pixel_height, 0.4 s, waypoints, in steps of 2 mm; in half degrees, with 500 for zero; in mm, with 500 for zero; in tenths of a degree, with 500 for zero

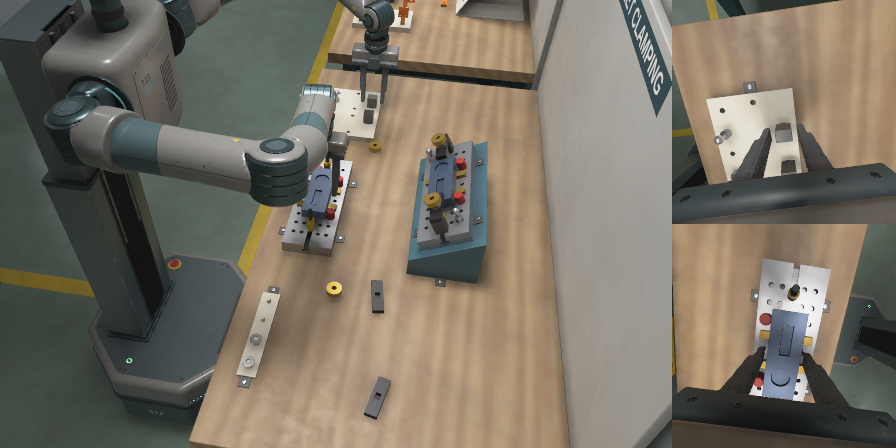R -33 1018 1101, 0 100 0, -98 0 18, 68. L 119 1037 1521, 0 100 0, 99 0 -16, 46. Base. Camera 1936, 1 72 69, 100 -1 0

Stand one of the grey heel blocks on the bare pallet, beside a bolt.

R327186483500498499470 L372098448500500500454 B500500500
